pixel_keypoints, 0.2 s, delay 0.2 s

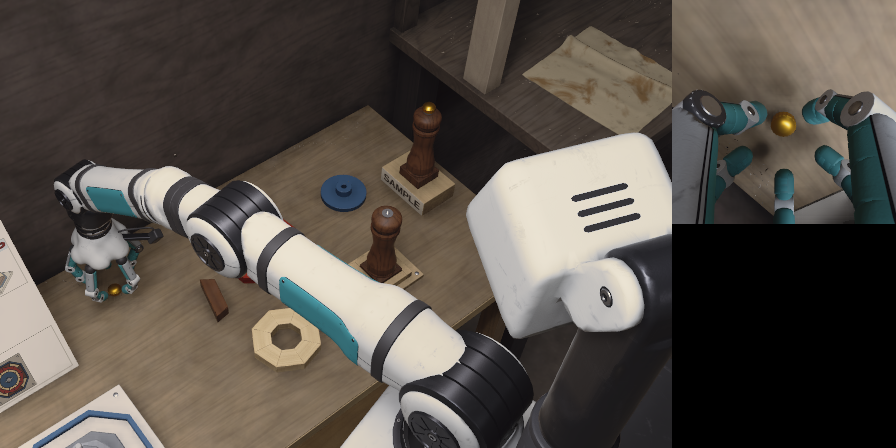R -416 100 1539, -3 64 77, -76 48 -43, 56, tips 0 -36 147, 35 -11 147, 21 29 147, -21 30 146, -35 -11 147. Base. Camera 1311, 3 -64 -77

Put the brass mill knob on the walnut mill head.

R267534516288583510269601520t500518500i482506500m489485500r511485500l518506500 B500500500
